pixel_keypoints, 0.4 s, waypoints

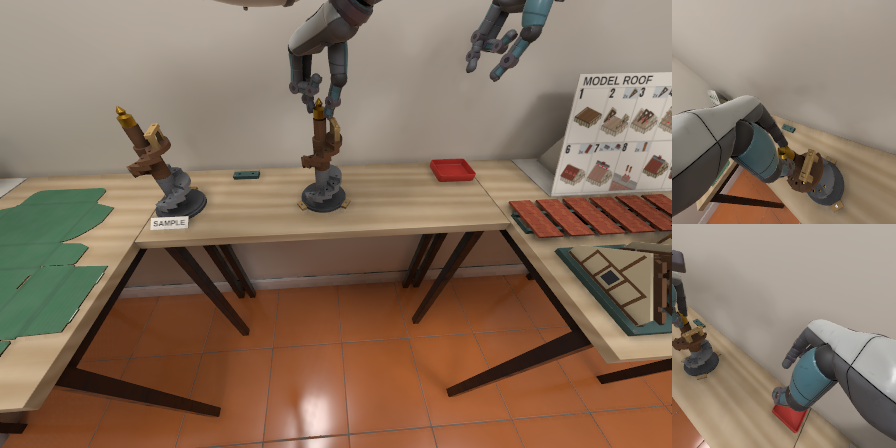R 303 -319 469, -27 74 62, -40 -67 63, 22, tips 21 28 153, 23 88 155, 9 54 93. L -35 -243 478, -3 67 74, 85 41 -33, 11, tips 22 -36 153, 24 -79 155, 9 -55 93. Base. Camera 432, 0 -68 -73

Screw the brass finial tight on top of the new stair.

R695144500t500501500i500500500m500501499 L479213503484327501480321504t501485496i502515495m500500494 B500500500
